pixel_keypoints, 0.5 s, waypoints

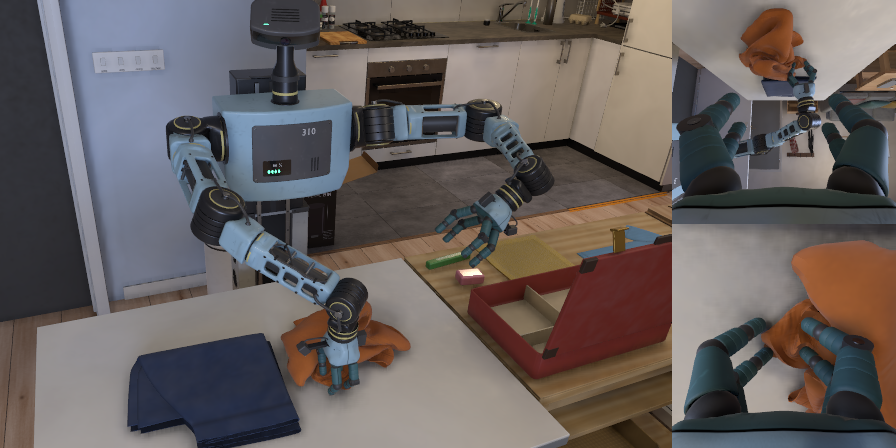R -1 324 1261, -10 81 58, -35 -57 74, 35, tips 19 -26 131, 19 25 130, -19 26 131, -19 -21 129. L 264 44 1301, -74 67 5, 36 45 -82, 92, tips 19 54 131, 19 -54 131, -19 -54 131, -19 54 131. Base. Camera 1677, 4 -88 -47

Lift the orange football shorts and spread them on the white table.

R503667505502741505494715501t500504501i500502501m500501502r500498502 L661474500634550498606510502t500500500i500500500m500500500r500501500 B500500500
